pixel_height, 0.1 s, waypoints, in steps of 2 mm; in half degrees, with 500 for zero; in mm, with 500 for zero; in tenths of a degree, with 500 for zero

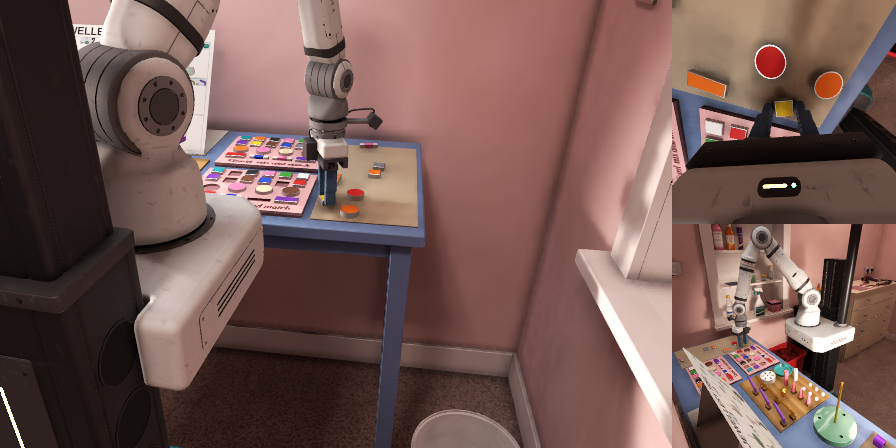R -8 427 932, 0 100 -1, 27 -1 -96, 33. Base. Camera 1229, 1 47 88, 100 -2 0

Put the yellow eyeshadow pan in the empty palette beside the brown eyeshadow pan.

R326193401500501500487 B500500499
